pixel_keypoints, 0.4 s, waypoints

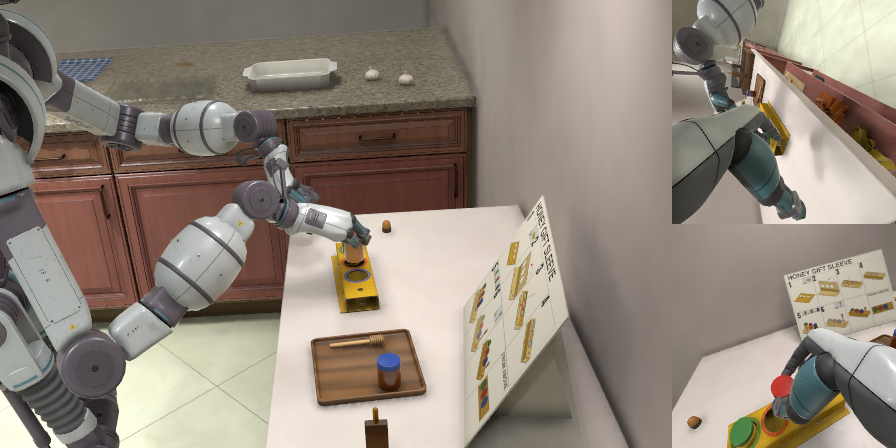R 36 30 1772, 43 35 84, 84 18 -51, 21, tips 21 29 153, 23 85 155, 9 55 79. L -59 -37 2012, 71 60 36, 2 -53 85, 74, tips 21 6 153, 22 -122 154, 9 -54 93. Camera 1815, -7 -89 -45

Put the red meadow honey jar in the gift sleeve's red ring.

R496492526510518524521521530t504523494i503477493m500501500 L440432500476463498474489502t500499500m500500500
